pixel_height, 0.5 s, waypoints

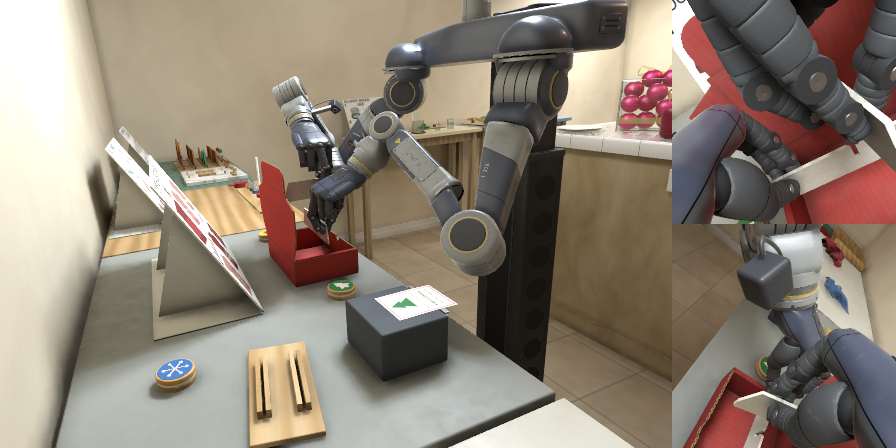R -42 204 973, 5 99 -13, 39 -14 -91, 0, tips 15 40 124, 24 50 126, 9 53 125, -10 43 56, -22 42 51. L -42 286 894, -18 98 7, 91 13 40, 0, tips 15 -41 124, 24 -53 125, 6 -53 125, -10 -42 56, -22 -42 51. Base. Camera 397, -2 30 95, 100 6 0

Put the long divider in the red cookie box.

R322180192t506533482i494480489m496485491r500499500l500500500 L319229102500499500500t505467481i495519491m499516491r500500500l501500500 B500500500
